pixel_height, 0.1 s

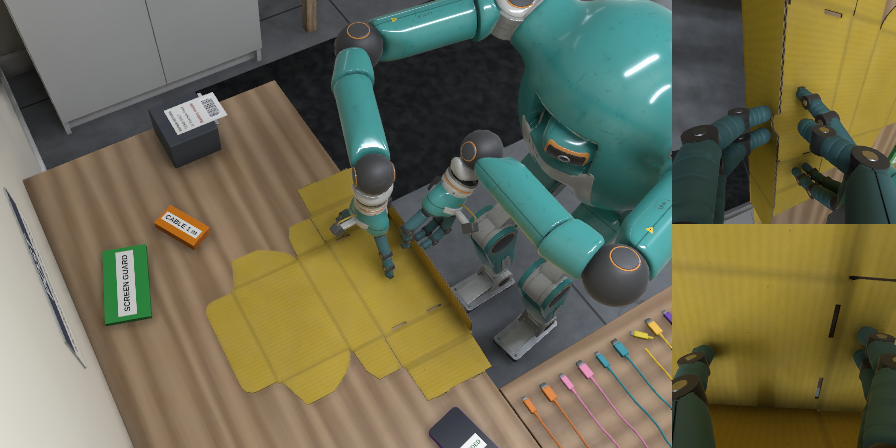R 84 1182 713, 0 100 0, -58 0 81, 126, tips 0 -75 146, 12 74 146, -12 74 147. L 173 1127 690, -39 89 -22, -78 -45 -44, 24, tips 0 21 145, 12 -20 147, -12 -20 147. Base. Camera 1199, 2 84 54, 100 -2 0

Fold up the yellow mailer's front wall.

R365246006501500499499t500505500i500492500m500495499 L414240072499500501484t500496500i500504499m500504499
